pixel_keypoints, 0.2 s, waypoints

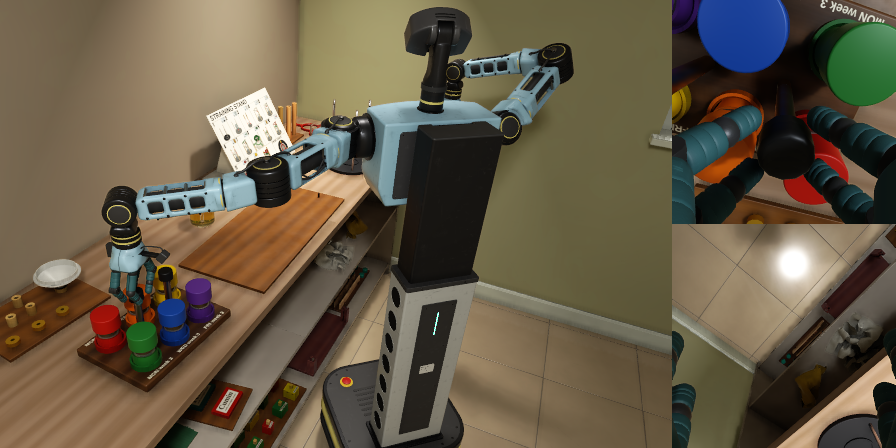R 377 -308 1804, -6 86 51, -95 11 -29, 112, tips 19 -66 131, 19 66 131, -19 66 131, -19 -66 131. L -449 154 1170, -6 86 51, -19 49 -85, 25, tips 19 21 131, 19 -21 131, -19 -21 131, -19 20 131. Base. Camera 927, 6 -86 -51

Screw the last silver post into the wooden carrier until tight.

R613316500 L293534500301608504300594496t500500500i500500500m500499500r500500500 B500500500
